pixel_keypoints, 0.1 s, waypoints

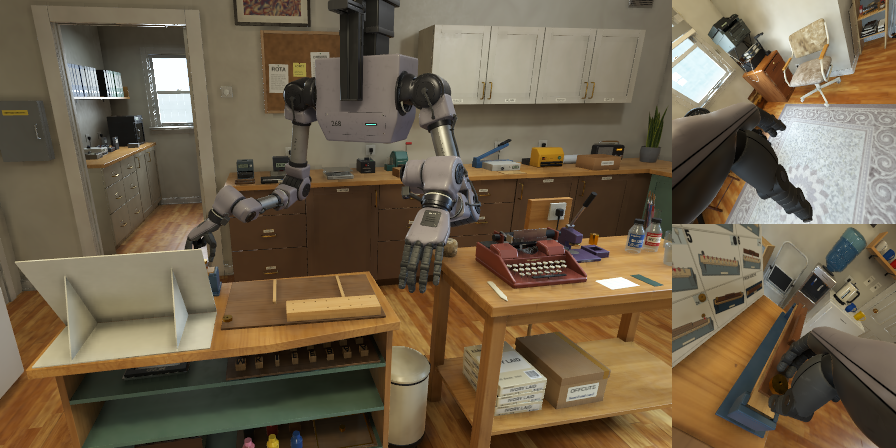R -442 115 1332, 1 95 31, -99 5 -14, 33, tips 14 22 124, 23 70 125, 5 70 125, -12 41 59, -27 39 54. L 169 104 842, 0 95 30, 49 -26 83, 96, tips 15 12 123, 26 -105 124, 5 -106 125, -16 -106 122, -40 -102 103. Base. Camera 1478, -1 -95 -30

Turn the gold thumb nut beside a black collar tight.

R363499501373548507360552494t501502500i501501500m500501500r500499505l500499504 L583490500587558500570588500t500500500 B500500500
